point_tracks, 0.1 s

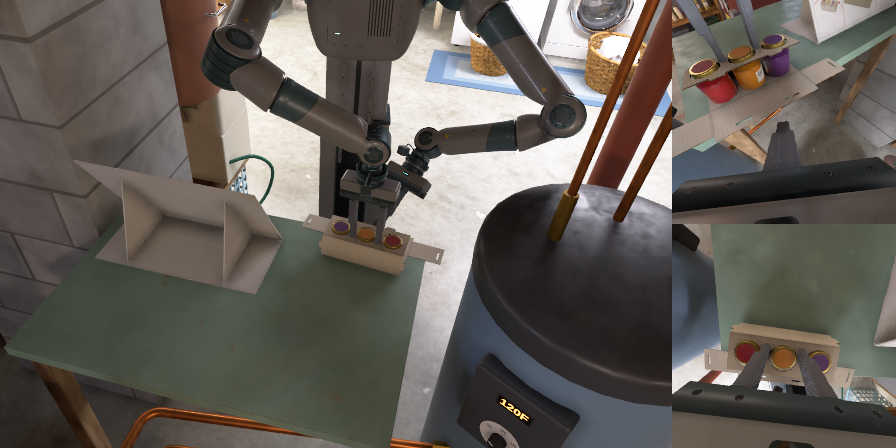R 72 26 1289, -3 74 67, -94 -25 24, 53. L 117 -2 1453, -53 84 4, -72 -48 50, 0. Base. Camera 951, 3 -75 -67
0: (368.4, 195.3, 1.209)
1: (379.0, 237.6, 1.281)
2: (350.5, 229.9, 1.298)
10: (401.4, 185.2, 1.448)
11: (375.0, 220.5, 1.458)
12: (380.6, 224.0, 1.448)
base: (0.000, 0.000, 0.000)

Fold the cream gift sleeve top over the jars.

0: (367.9, 196.7, 1.210)
1: (378.6, 238.9, 1.281)
2: (350.1, 231.2, 1.298)
10: (398.7, 190.5, 1.426)
11: (371.9, 226.3, 1.437)
12: (377.6, 229.9, 1.426)
